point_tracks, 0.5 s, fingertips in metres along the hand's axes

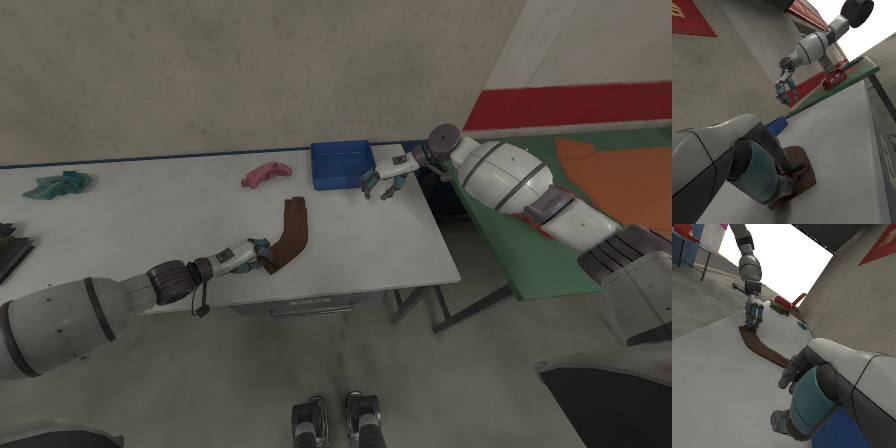R 139 -101 766, -25 57 78, -97 -15 -20, 37, tips 22 29 153, 30 86 155, 6 87 154. L -226 113 720, 36 22 91, -64 77 7, 6, tips 21 -44 153, 30 -71 154, 6 -71 155. Base. Head -6 54. Camera 1485, 0 -58 -81
0: (391.5, 166.7, 0.672)
1: (383.3, 195.0, 0.771)
2: (367.8, 192.0, 0.760)
3 thumb: (0.022, 0.029, 0.153)
4 index: (0.030, 0.086, 0.155)
5 middle: (0.006, 0.087, 0.154)
10: (236.1, 254.5, 0.611)
11: (262.0, 261.2, 0.721)
12: (267.1, 254.9, 0.719)
13 thumb: (0.021, -0.044, 0.153)
14 index: (0.030, -0.071, 0.154)
15 middle: (0.006, -0.071, 0.155)
base: (0.000, 0.000, 0.000)
head: (-0.100, 0.951)

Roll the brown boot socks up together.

0: (391.4, 166.7, 0.672)
1: (383.3, 195.0, 0.771)
2: (367.8, 192.0, 0.760)
4 index: (0.030, 0.087, 0.155)
10: (237.1, 254.3, 0.615)
11: (262.8, 261.0, 0.724)
12: (267.8, 254.9, 0.722)
13 thumb: (0.021, -0.045, 0.153)
14 index: (0.030, -0.071, 0.155)
head: (-0.097, 0.949)
